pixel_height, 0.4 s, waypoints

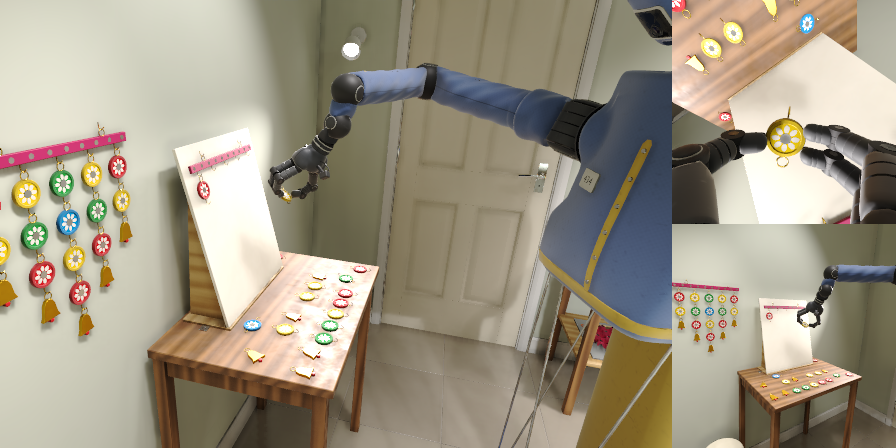R -131 383 1262, -55 83 13, -68 -34 -65, 40, tips 0 -31 159, 15 31 160, -15 30 160. Base. Camera 720, 2 35 94, 100 -6 0

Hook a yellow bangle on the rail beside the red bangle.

R257179393540460516485t500512495i500489496m500491496 B500500500
